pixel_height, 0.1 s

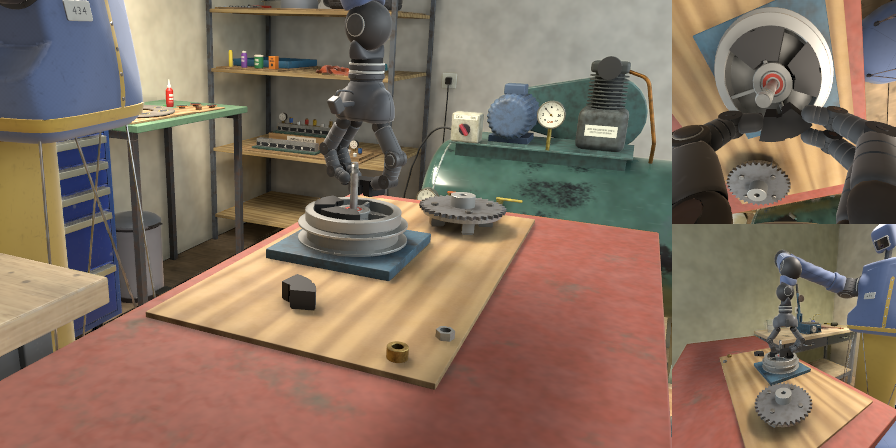R 53 259 1096, 0 100 0, -69 0 72, 44, tips 0 -35 160, 15 30 160, -15 32 160. Camera 374, 1 29 96, 100 -3 0

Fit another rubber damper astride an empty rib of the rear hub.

R361189105500500500485t500503499i500496498m500496499
